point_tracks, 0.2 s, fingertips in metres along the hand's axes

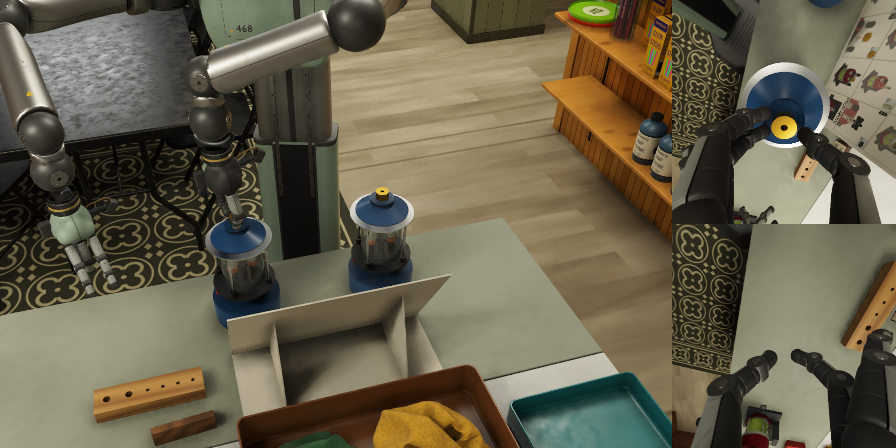R -516 82 1412, 2 78 63, 60 49 -63, 15, tips 0 -17 145, 23 96 135, 0 16 147, -23 103 129. L -214 -15 1402, 6 75 66, 50 55 -67, 31, tips 0 25 145, 23 -23 147, 0 -24 147, -23 -100 132. Base. Camera 1146, -2 -78 -63
0: (68.2, 217.4, 1.336)
1: (80.6, 258.6, 1.423)
2: (86.9, 267.6, 1.401)
3 thumb: (0.000, -0.017, 0.145)
4 index: (0.023, 0.096, 0.135)
5 middle: (0.000, 0.016, 0.147)
6 ring: (-0.023, 0.103, 0.129)
10: (220.0, 168.4, 1.322)
11: (235.0, 222.3, 1.385)
12: (225.0, 208.8, 1.419)
13 thumb: (0.000, 0.025, 0.145)
14 index: (0.023, -0.023, 0.147)
15 middle: (0.000, -0.024, 0.147)
16 ring: (-0.023, -0.100, 0.132)
base: (0.000, 0.000, 0.000)

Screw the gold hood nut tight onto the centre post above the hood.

0: (68.2, 217.5, 1.336)
1: (80.6, 258.7, 1.423)
2: (86.9, 267.7, 1.401)
4 index: (0.023, 0.100, 0.132)
6 ring: (-0.023, 0.102, 0.129)
10: (222.8, 168.7, 1.320)
11: (241.5, 219.5, 1.389)
12: (221.5, 212.0, 1.409)
14 index: (0.023, -0.024, 0.147)
16 ring: (-0.023, -0.103, 0.129)
